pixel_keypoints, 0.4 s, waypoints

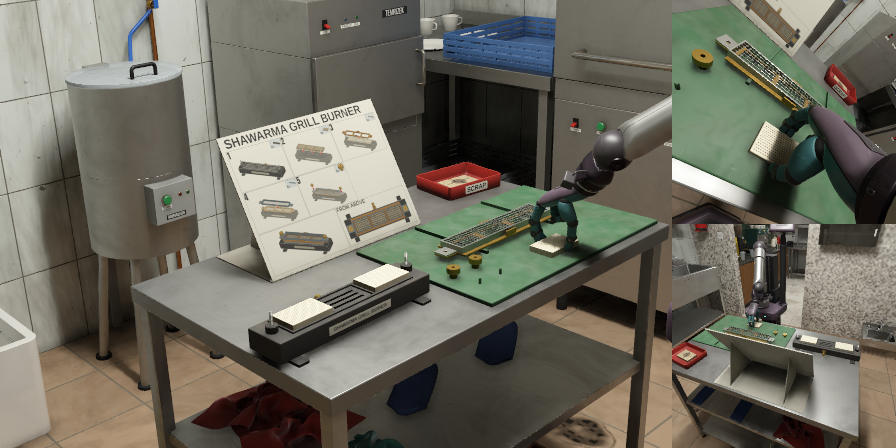R 441 33 1872, 4 93 36, -67 -24 71, 51, tips 15 13 124, 23 80 125, 6 80 125, -10 40 59, -21 40 53. Base. Camera 751, -5 -93 -36

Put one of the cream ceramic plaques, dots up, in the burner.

R718424497727514500704504494t500514498i499492499m500492499r500501498l500501498 B500500500
